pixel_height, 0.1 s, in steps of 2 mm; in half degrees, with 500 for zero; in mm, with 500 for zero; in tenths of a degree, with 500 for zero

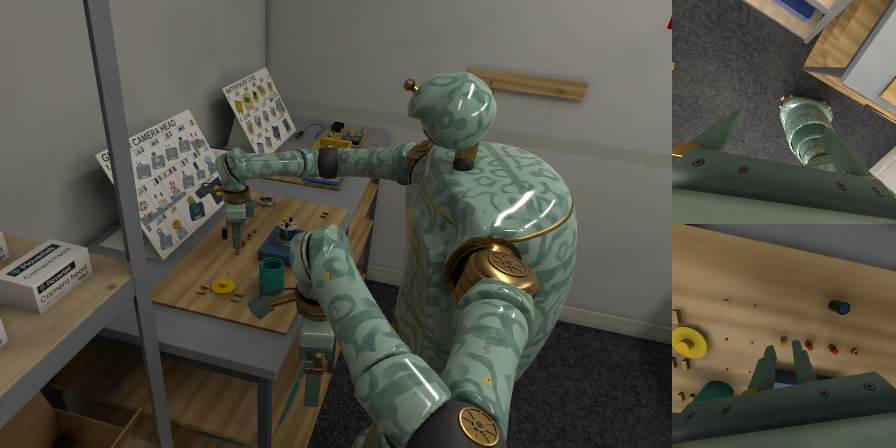R -205 674 1052, 1 100 0, -16 0 99, 23. L 9 565 530, 0 100 0, -1 0 100, 110. Base. Camera 1586, 4 50 87, 100 -8 0

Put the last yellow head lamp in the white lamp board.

R236240456500500501500 L312366511 B500500500
